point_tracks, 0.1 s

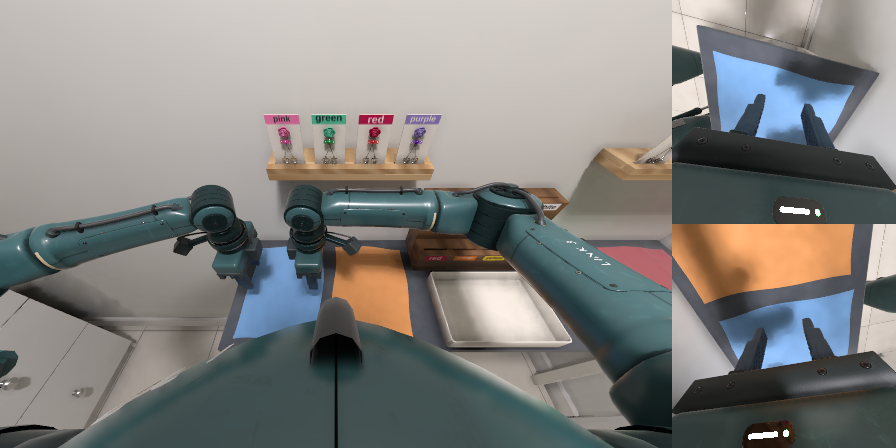R -50 114 522, 0 67 74, -2 74 -67, 50. L -197 113 521, 1 66 75, 0 -75 66, 51. Base. Head 0 48. Camera 544, 0 -67 -74
0: (308.9, 240.4, 0.434)
1: (314.6, 259.3, 0.546)
2: (312.1, 286.0, 0.499)
10: (231.8, 240.6, 0.431)
11: (253.7, 258.8, 0.544)
12: (246.1, 285.9, 0.497)
base: (0.000, 0.000, 0.000)
head: (0.000, 0.836)

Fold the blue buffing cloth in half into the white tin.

0: (307.4, 245.5, 0.452)
1: (313.0, 262.7, 0.565)
2: (310.6, 288.8, 0.518)
10: (233.1, 245.8, 0.449)
11: (254.1, 262.2, 0.562)
12: (246.8, 288.8, 0.516)
head: (-0.001, 0.833)
